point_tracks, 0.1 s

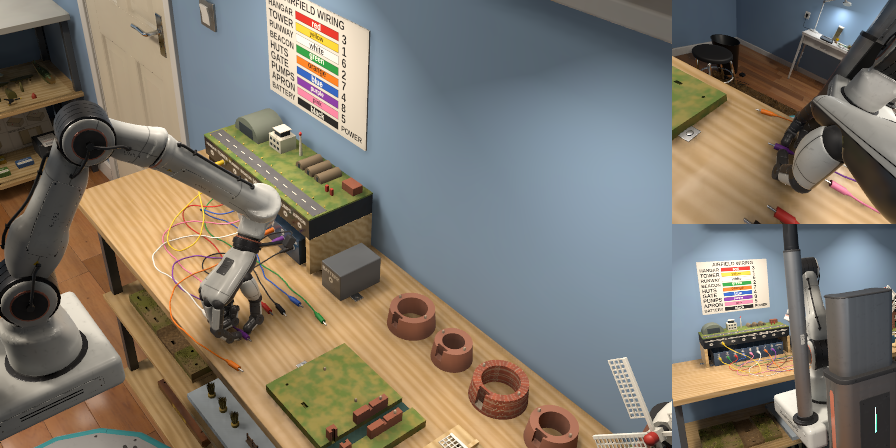R -207 249 1673, 18 91 38, -74 38 -55, 0, tips 25 51 155, 26 79 157, 9 62 105, -14 57 94, -30 55 85. Base. Camera 1181, 0 -81 -59
0: (228.2, 288.5, 1.628)
1: (244.9, 333.8, 1.679)
2: (237.5, 338.0, 1.668)
3: (0.025, 0.051, 0.155)
4: (0.026, 0.079, 0.157)
5: (0.009, 0.062, 0.105)
6: (-0.014, 0.057, 0.094)
7: (-0.030, 0.055, 0.085)
base: (0.000, 0.000, 0.000)

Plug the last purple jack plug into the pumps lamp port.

0: (228.0, 289.0, 1.628)
1: (244.6, 334.2, 1.680)
2: (237.3, 338.4, 1.669)
3: (0.025, 0.052, 0.154)
4: (0.026, 0.076, 0.155)
6: (-0.014, 0.057, 0.093)
7: (-0.030, 0.055, 0.084)
